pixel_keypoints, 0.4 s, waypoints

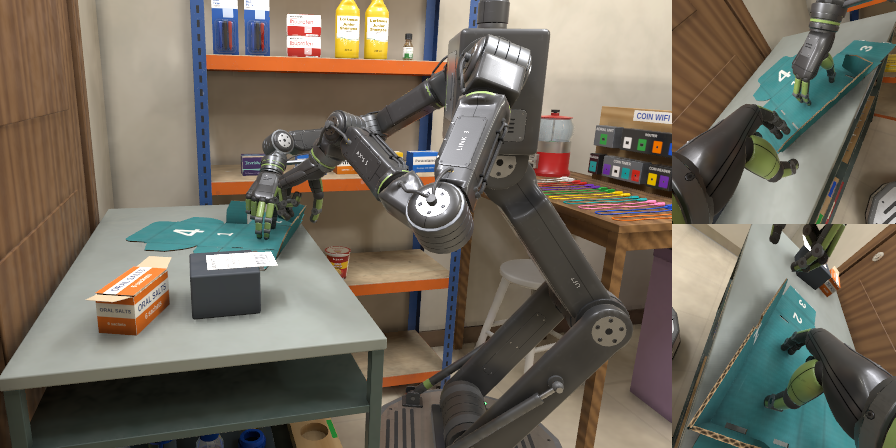R -168 12 1323, -10 96 26, -14 25 -96, 78, tips 15 0 125, 24 92 125, 7 94 125, -10 40 66, -22 39 60. L -75 -20 1146, 0 92 39, 93 15 -34, 42, tips 15 -18 124, 24 -75 126, 6 -75 126, -9 -41 66, -22 -39 59. Base. Camera 372, 2 -97 -26

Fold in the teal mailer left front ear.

R436447503438508506427526501t500500499i500502500m500500500r500500500l500500499 L475437488491520490460515486t500500500i500500500m500500500r500500500l500500500 B500500500
